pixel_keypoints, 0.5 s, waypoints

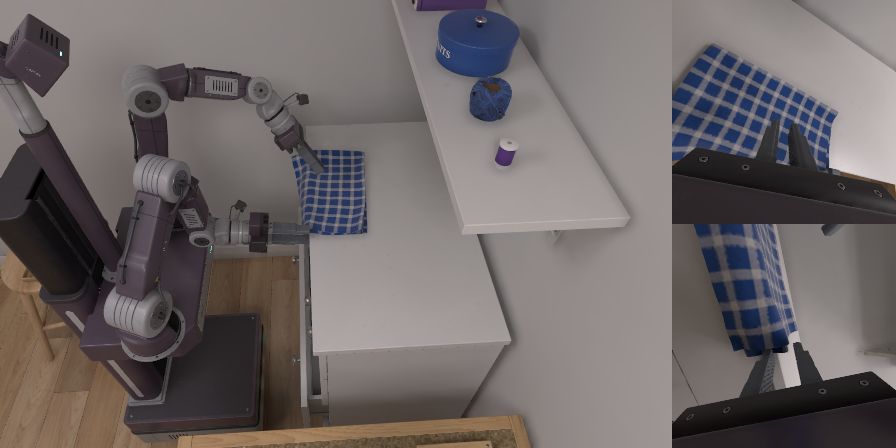R -83 28 1249, 99 4 15, 14 -65 -75, 30. L -48 -155 1285, 57 66 50, 9 55 -83, 16. Camera 1842, 0 -65 -76

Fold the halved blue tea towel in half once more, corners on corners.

R422512500467523500469505500 L479400466499455482501441477
